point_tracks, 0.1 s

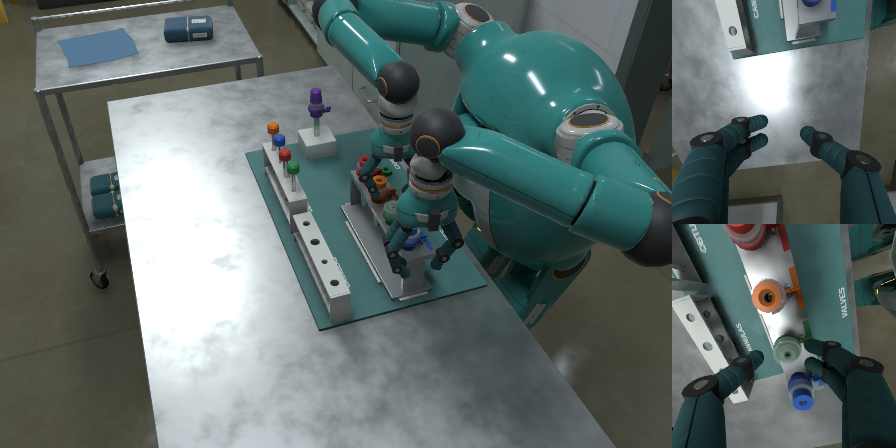R 108 -63 1241, 0 76 65, 100 -6 6, 44, tips 0 -31 145, 12 30 147, -12 31 147. L 130 60 991, -1 76 65, 99 -8 11, 35, tips 0 27 145, 12 -26 147, -12 -25 146. Base. Camera 945, 0 -76 -65
0: (393.9, 138.2, 1.164)
1: (374.1, 191.4, 1.240)
2: (406.8, 189.6, 1.243)
3: (0.000, -0.031, 0.145)
4: (0.012, 0.030, 0.147)
5: (-0.012, 0.031, 0.147)
10: (426.8, 201.6, 0.913)
11: (436.1, 260.3, 0.994)
12: (401.6, 263.5, 0.988)
13: (0.000, 0.027, 0.145)
14: (0.012, -0.026, 0.147)
15: (-0.012, -0.025, 0.146)
base: (0.000, 0.000, 0.000)

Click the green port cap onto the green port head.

0: (386.1, 124.7, 1.176)
1: (366.8, 177.4, 1.254)
2: (399.6, 177.3, 1.254)
3: (0.000, -0.032, 0.145)
4: (0.012, 0.031, 0.147)
10: (423.0, 189.0, 0.943)
11: (433.6, 247.8, 1.023)
12: (397.6, 249.1, 1.020)
13: (0.000, 0.028, 0.145)
14: (0.012, -0.027, 0.147)
15: (-0.012, -0.027, 0.146)
